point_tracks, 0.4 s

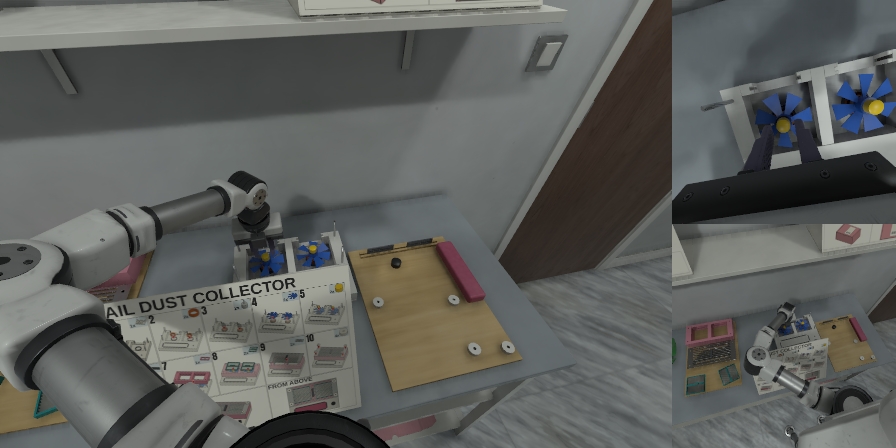R -186 70 779, -3 61 79, 98 -16 16, 30. Base. Camera 673, 0 -72 -70
0: (255.0, 221.3, 0.684)
1: (253.7, 251.5, 0.775)
2: (273.1, 248.2, 0.783)
base: (0.000, 0.000, 0.000)

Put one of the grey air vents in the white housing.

0: (276.7, 208.2, 0.672)
1: (274.2, 242.4, 0.759)
2: (288.3, 237.5, 0.771)
